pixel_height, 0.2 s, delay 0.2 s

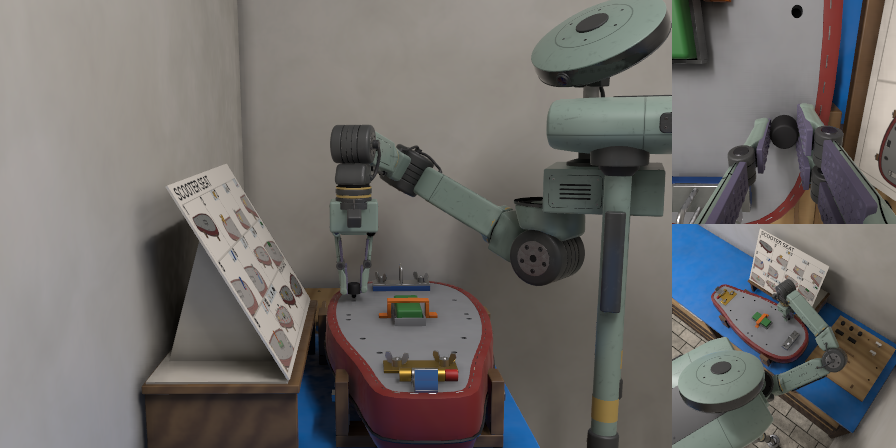R 27 296 1255, -1 100 0, -100 -1 2, 21. Base. Camera 451, 0 15 99, 100 2 0

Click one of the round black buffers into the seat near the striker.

R353283152500500500489 B500500500
